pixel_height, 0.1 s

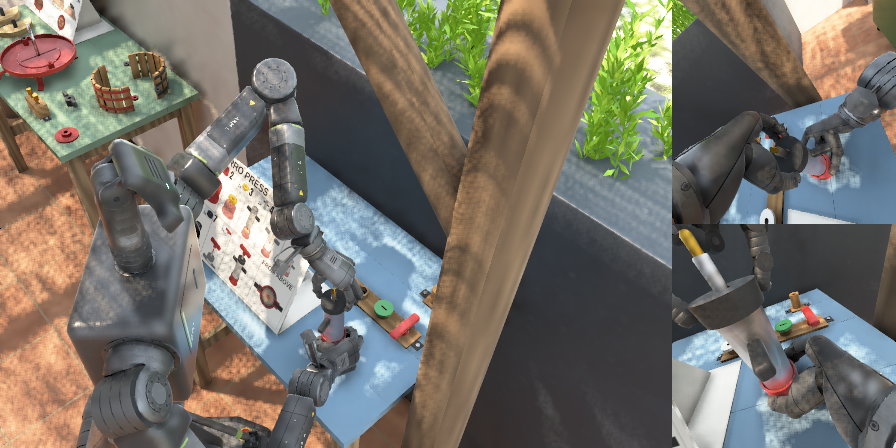R 22 1324 852, -23 58 78, 96 1 28, 52, tips 15 14 124, 24 81 126, 7 81 125, -10 43 55, -22 42 50. L 21 1179 857, 0 100 1, -92 -1 38, 52, tips 15 -12 124, 24 -80 126, 6 -79 126, -10 -42 56, -22 -42 51. Base. Camera 1352, 2 74 68, 100 -2 0

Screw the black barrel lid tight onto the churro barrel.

R333336028500500500485t503536491i498482497m500482496r500500500l500500500 L333298173499536500485t501479497i499512499m500510498r500500500l500500500 B500500500
